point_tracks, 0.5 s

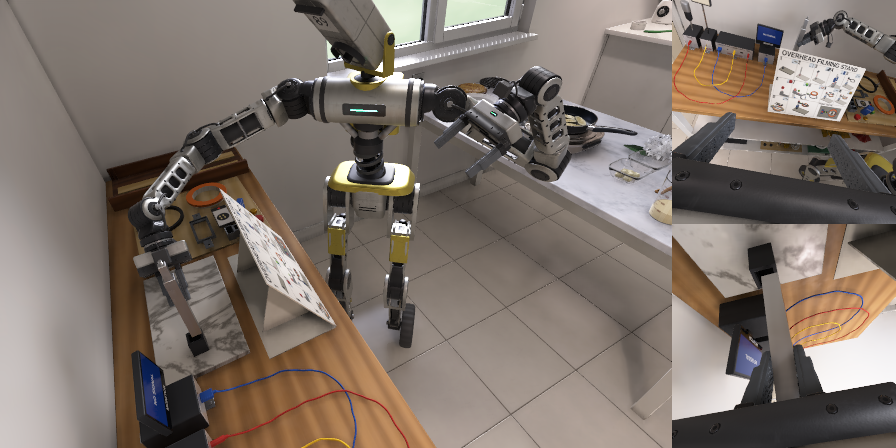R -358 169 837, 37 93 -4, 88 -34 33, 24. L 256 -146 786, -74 63 23, -34 -64 69, 110. Base. Camera 849, -5 -77 -64
0: (159.5, 248.3, 0.842)
1: (168.3, 301.1, 0.830)
2: (187.8, 293.3, 0.844)
10: (501.7, 115.7, 0.759)
11: (438.3, 140.1, 0.831)
12: (472.5, 171.5, 0.742)
base: (0.000, 0.000, 0.000)

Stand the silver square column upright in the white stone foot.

0: (161.4, 259.5, 0.855)
1: (174.6, 309.7, 0.846)
2: (183.5, 306.2, 0.853)
10: (501.7, 115.5, 0.759)
11: (438.3, 139.9, 0.831)
12: (472.5, 171.4, 0.742)
